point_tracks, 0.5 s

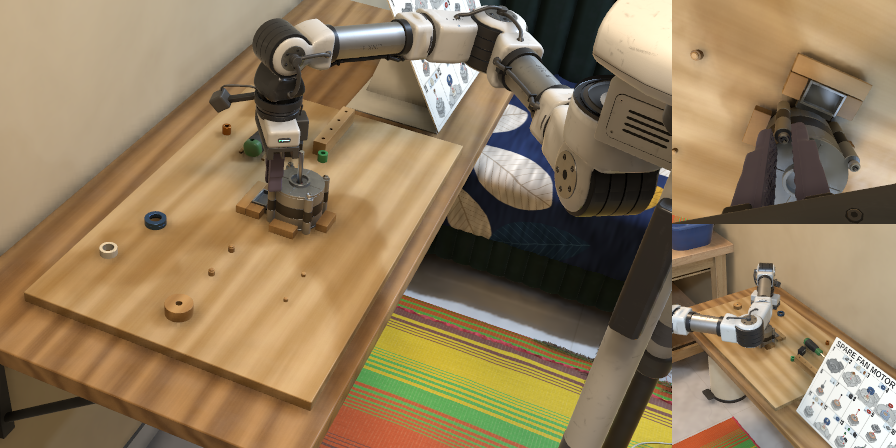R -96 -69 1404, -9 79 61, -23 -61 76, 14. Base. Camera 898, 9 -79 -60
0: (276.8, 110.9, 1.331)
1: (274.5, 184.5, 1.391)
2: (270.7, 172.0, 1.417)
base: (0.000, 0.000, 0.000)

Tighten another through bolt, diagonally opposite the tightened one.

0: (276.8, 111.2, 1.331)
1: (274.0, 182.1, 1.396)
2: (271.4, 174.7, 1.411)
